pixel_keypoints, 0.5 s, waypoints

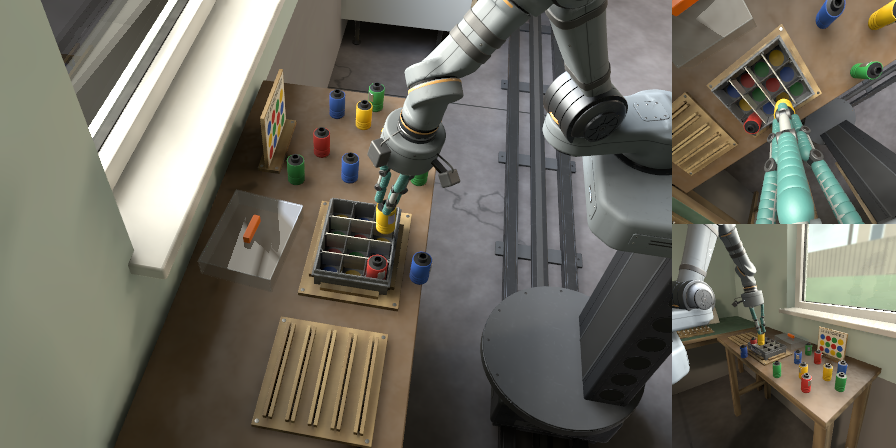R 95 -42 1196, -16 55 82, 5 -82 56, 18. Base. Camera 1046, 1 -63 -77

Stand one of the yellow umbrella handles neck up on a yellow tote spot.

R569407505550476507550456503 B500500500
